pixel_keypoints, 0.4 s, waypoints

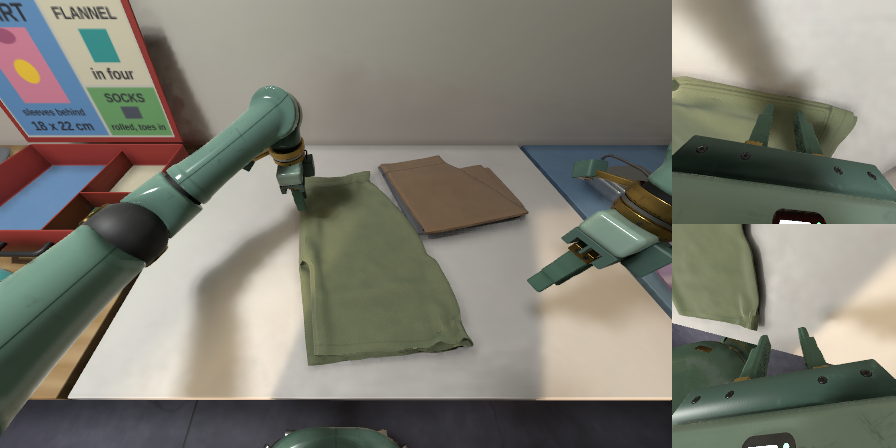R 312 79 347, -24 69 68, 91 -9 41, 40. L -82 -58 570, 9 63 77, -6 -77 64, 29. Base. Head 0 50. Camera 447, 0 -64 -77

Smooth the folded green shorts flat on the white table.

R803494499700585500722574499 L452429472465478476465502475 B500500500
